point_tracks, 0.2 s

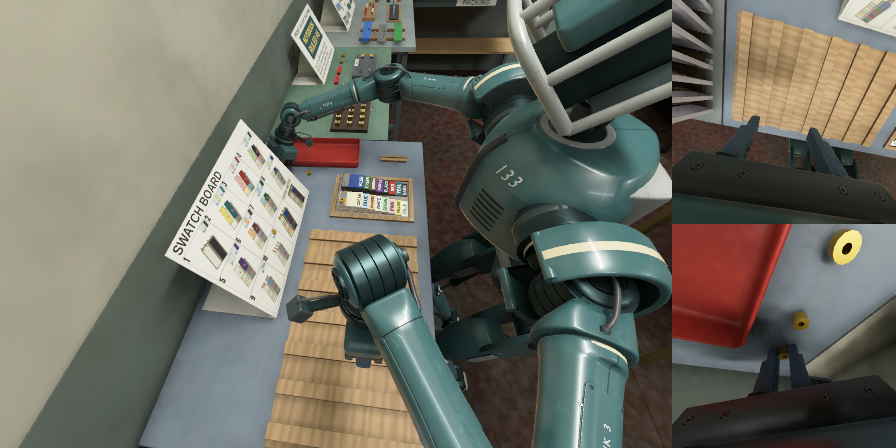R -205 -170 1029, -34 75 56, 54 65 -53, 14. L 46 174 474, 6 61 79, 13 -79 60, 66. Base. Camera 1515, -5 -61 -79
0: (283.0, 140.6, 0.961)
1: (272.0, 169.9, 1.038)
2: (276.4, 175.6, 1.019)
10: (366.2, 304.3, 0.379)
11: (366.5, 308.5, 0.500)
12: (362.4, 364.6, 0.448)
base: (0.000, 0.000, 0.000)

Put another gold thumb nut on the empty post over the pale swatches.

0: (283.7, 137.8, 0.957)
1: (273.4, 168.7, 1.029)
2: (276.0, 171.9, 1.019)
